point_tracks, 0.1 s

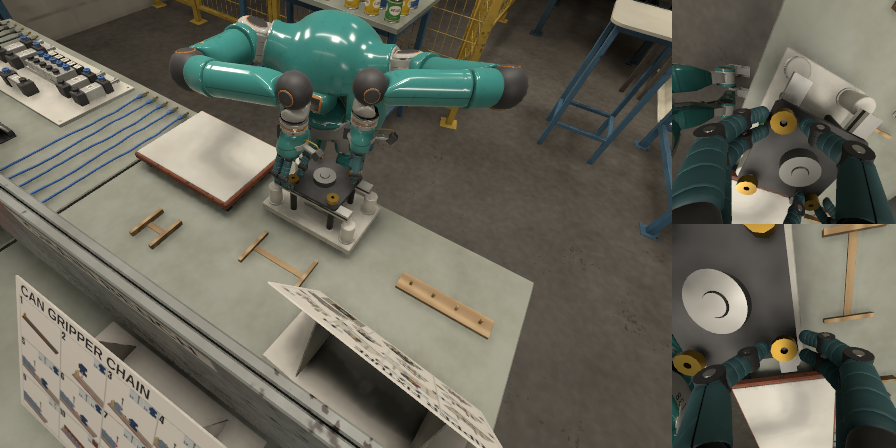R -104 -116 856, -10 61 79, -60 59 -54, 33, tips 0 -25 146, 12 25 147, -12 25 147. L 49 -135 886, -9 61 79, -13 78 -62, 33, tips 0 25 146, 12 -24 147, -12 -25 146. Base. Camera 765, 8 -61 -79
0: (293.1, 137.1, 0.761)
1: (300.0, 170.8, 0.870)
2: (285.7, 181.9, 0.842)
3: (0.000, -0.025, 0.146)
4: (0.012, 0.025, 0.147)
5: (-0.012, 0.025, 0.147)
10: (360.9, 132.1, 0.792)
11: (353.1, 177.6, 0.870)
12: (355.1, 163.6, 0.903)
13: (0.000, 0.025, 0.146)
14: (0.012, -0.024, 0.147)
15: (-0.012, -0.025, 0.146)
base: (0.000, 0.000, 0.000)

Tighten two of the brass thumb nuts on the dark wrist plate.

0: (292.6, 137.4, 0.762)
1: (297.2, 169.7, 0.872)
2: (288.0, 183.2, 0.841)
3: (0.000, -0.025, 0.145)
10: (360.8, 132.4, 0.793)
11: (355.6, 178.1, 0.871)
12: (352.6, 163.7, 0.903)
13: (0.000, 0.026, 0.146)
14: (0.012, -0.025, 0.147)
